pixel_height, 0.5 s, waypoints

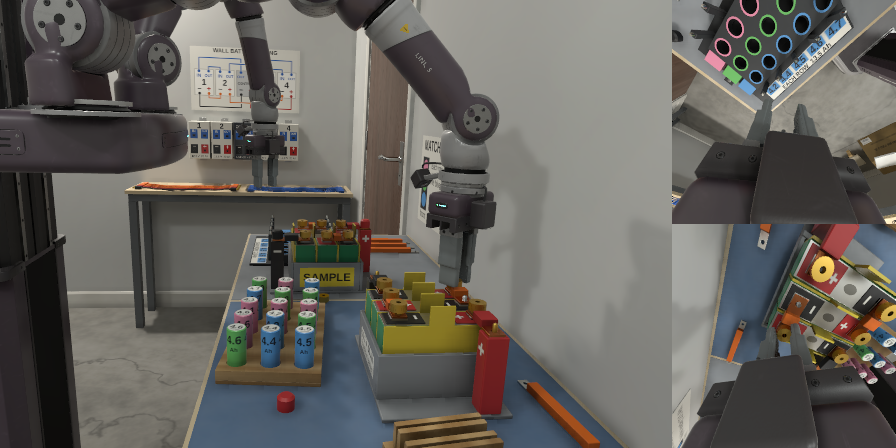R 181 218 672, 0 100 0, -74 0 -68, 20. L -182 171 1272, 0 100 0, -76 0 -65, 34. Base. Camera 349, 1 21 98, 100 -3 0

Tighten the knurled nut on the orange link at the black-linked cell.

R454274132500519500515 L264181178 B500500500
